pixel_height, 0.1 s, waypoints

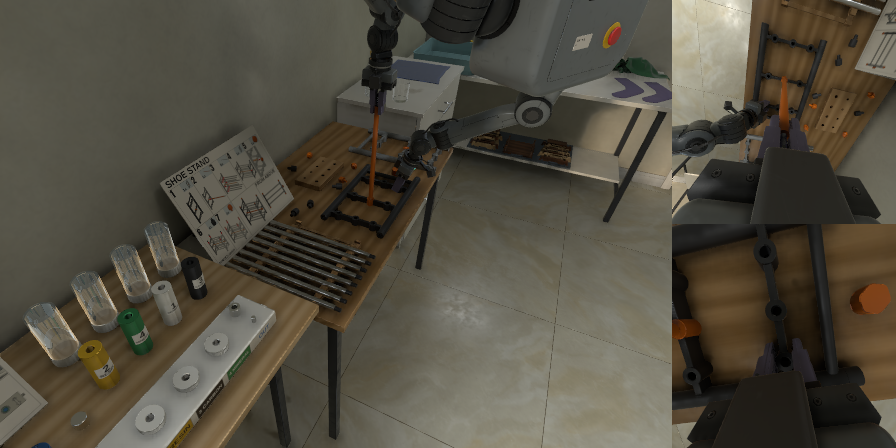R 239 841 1298, -28 95 14, 46 0 89, 25. L 130 499 1208, 0 100 0, -91 0 41, 15. Base. Camera 862, 0 62 78, 100 0 0

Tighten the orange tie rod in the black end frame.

R397185021500500499475 L376108364500608500494 B500500500
